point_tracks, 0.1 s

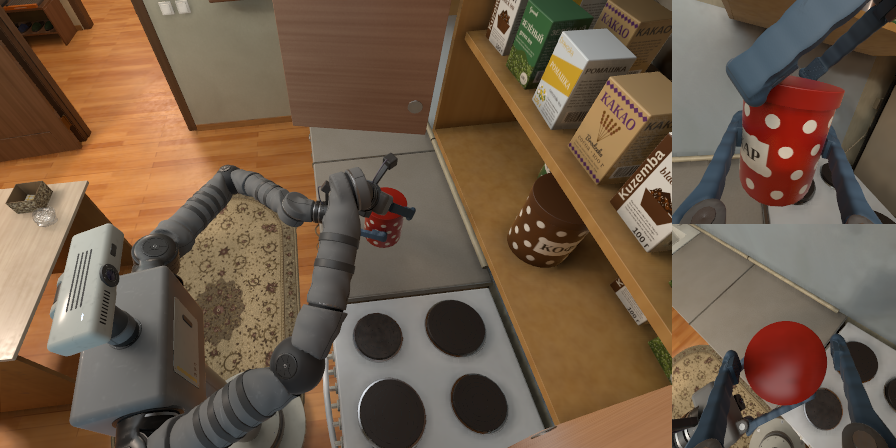R 130 -57 937, 42 3 91, 81 45 -38, 124. L 130 -13 992, 99 11 -13, -17 79 -59, 101. Camera 2040, -4 -60 -80
0: (370.3, 196.5, 0.828)
1: (362.3, 189.2, 0.965)
2: (410.3, 213.2, 0.909)
10: (339.2, 213.4, 1.007)
11: (380.6, 236.1, 0.956)
12: (384.6, 201.4, 1.027)

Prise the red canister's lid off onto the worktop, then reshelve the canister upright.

0: (370.1, 196.8, 0.829)
1: (362.3, 189.2, 0.965)
2: (410.3, 213.2, 0.910)
10: (339.1, 213.3, 1.007)
11: (380.7, 234.6, 0.959)
12: (384.3, 202.5, 1.024)
